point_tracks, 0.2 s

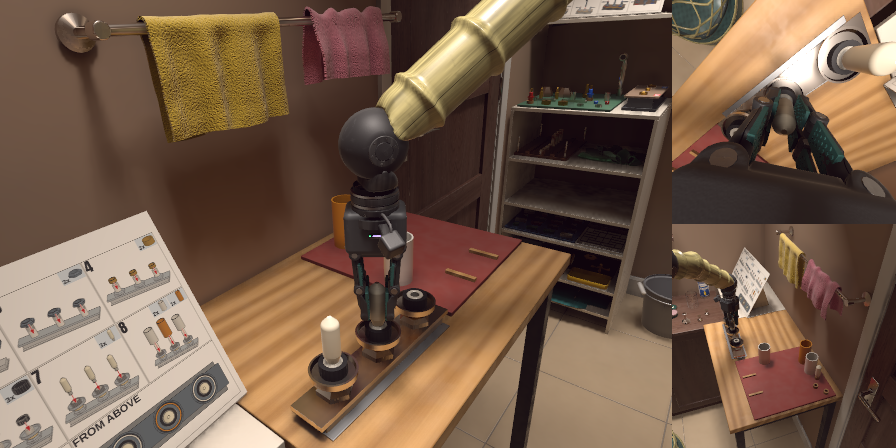R 60 111 636, 6 91 41, -99 2 11, 21. Camera 1315, -6 -91 -41
0: (374.4, 224.1, 0.588)
1: (390.7, 299.2, 0.634)
2: (362.1, 299.1, 0.639)

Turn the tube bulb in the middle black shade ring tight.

0: (374.2, 222.4, 0.586)
1: (393.6, 294.6, 0.639)
2: (358.7, 300.4, 0.632)
